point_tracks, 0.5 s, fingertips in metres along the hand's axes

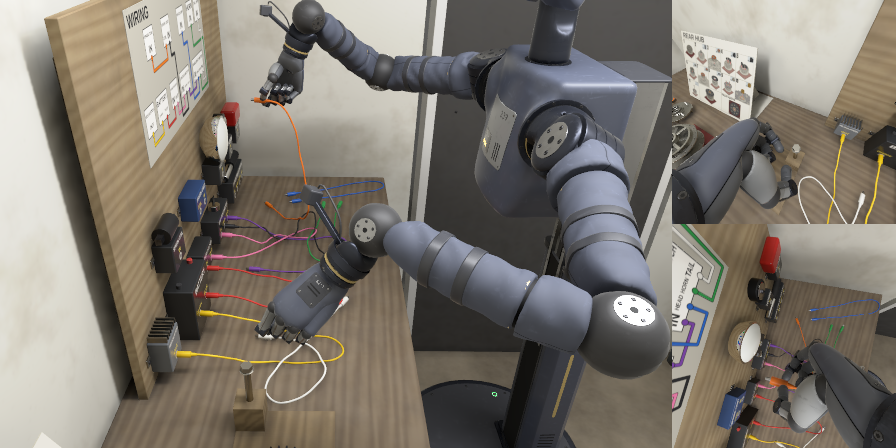R -172 -279 1264, -52 83 -17, 3 21 98, 1, tips 18 35 106, 19 56 108, 6 45 62, -10 43 56, -22 42 51. L -82 147 832, -28 49 82, 68 -50 53, 11, tips 18 -29 106, 18 -65 108, 6 -43 74, -10 -40 66, -21 -39 60. Base. Camera 781, 1 -86 -51
0: (288.9, 63.1, 1.284)
1: (260.5, 101.5, 1.254)
2: (261.9, 105.4, 1.274)
3 thumb: (0.018, 0.035, 0.106)
4 index: (0.019, 0.056, 0.108)
5 middle: (0.006, 0.045, 0.062)
6 ring: (-0.010, 0.043, 0.056)
7 little: (-0.022, 0.042, 0.051)
10: (299.3, 287.6, 0.733)
11: (288.9, 312.6, 0.840)
12: (274.3, 324.5, 0.824)
13 thumb: (0.018, -0.029, 0.106)
14 index: (0.018, -0.065, 0.108)
15 middle: (0.006, -0.043, 0.074)
16 ring: (-0.010, -0.040, 0.066)
17 little: (-0.021, -0.039, 0.060)
base: (0.000, 0.000, 0.000)

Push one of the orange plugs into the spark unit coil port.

0: (292.3, 104.2, 1.233)
1: (264.3, 146.9, 1.207)
2: (265.5, 149.5, 1.227)
3 thumb: (0.019, 0.040, 0.104)
4 index: (0.020, 0.051, 0.105)
10: (299.6, 287.7, 0.733)
11: (289.1, 312.6, 0.840)
12: (274.4, 324.7, 0.823)
17 little: (-0.021, -0.039, 0.059)
